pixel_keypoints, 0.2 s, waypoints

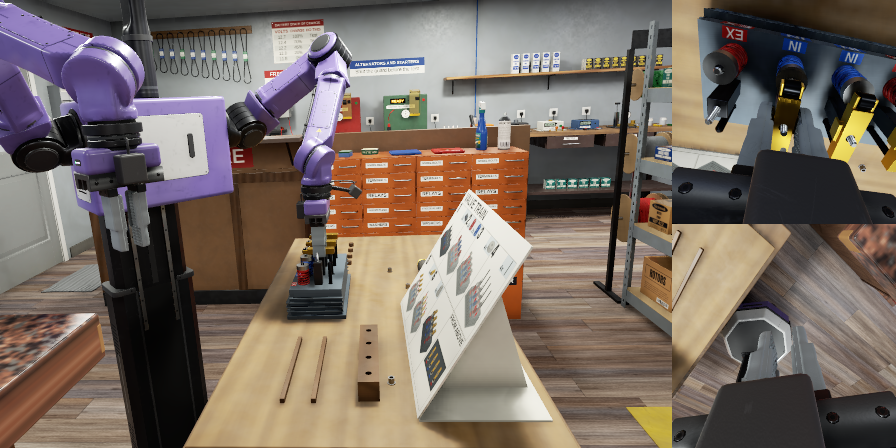R -274 20 650, 5 97 25, -69 21 -69, 18. L -37 59 1126, 5 97 25, 6 -25 97, 23. Base. Camera 474, -5 -97 -25

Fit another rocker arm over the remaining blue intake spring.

R281386500 L480461500484532505482542495 B500500500
